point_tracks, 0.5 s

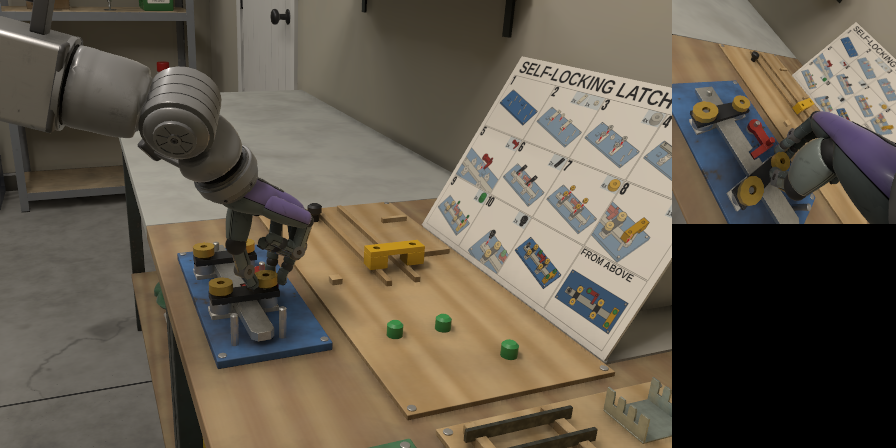R -81 58 778, -5 93 35, 73 -21 65, 18, tips 16 30 122, 24 63 123, 6 64 123, -8 28 65, -17 31 57. Base. Camera 376, 3 -94 -35
0: (265.2, 173.1, 0.735)
1: (250.5, 278.0, 0.765)
2: (277.1, 269.3, 0.790)
3: (0.016, 0.030, 0.122)
4: (0.024, 0.063, 0.123)
5: (0.006, 0.064, 0.123)
6: (-0.008, 0.028, 0.065)
7: (-0.017, 0.031, 0.057)
base: (0.000, 0.000, 0.000)

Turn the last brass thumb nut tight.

0: (264.1, 173.5, 0.736)
1: (254.4, 272.9, 0.780)
2: (274.3, 275.2, 0.776)
3: (0.016, 0.041, 0.119)
4: (0.023, 0.057, 0.122)
5: (0.006, 0.057, 0.120)
6: (-0.008, 0.028, 0.063)
7: (-0.016, 0.031, 0.057)
